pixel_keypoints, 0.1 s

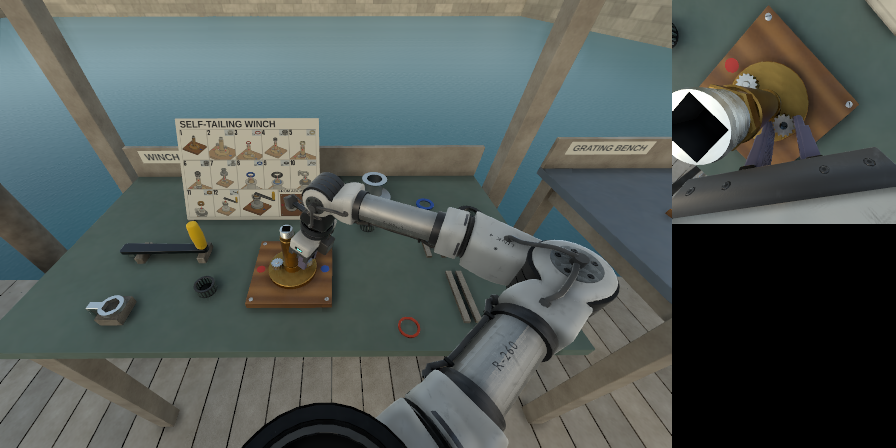R -70 85 662, -22 62 75, 52 -58 63, 28. Base. Camera 571, 0 -74 -68

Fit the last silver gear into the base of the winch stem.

R479510509469557522473550495 B500500500
